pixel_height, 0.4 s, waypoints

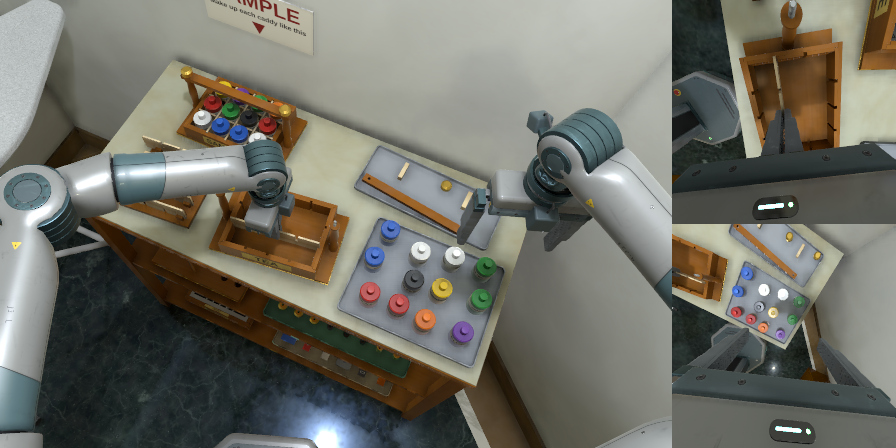R 295 766 343, 0 100 0, 100 0 -7, 128. L -93 1019 466, 0 100 0, 29 0 96, 3. Base. Camera 1087, 3 90 43, 100 -3 0

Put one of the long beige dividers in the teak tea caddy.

R505237321 L274232056500500500497 B500500500
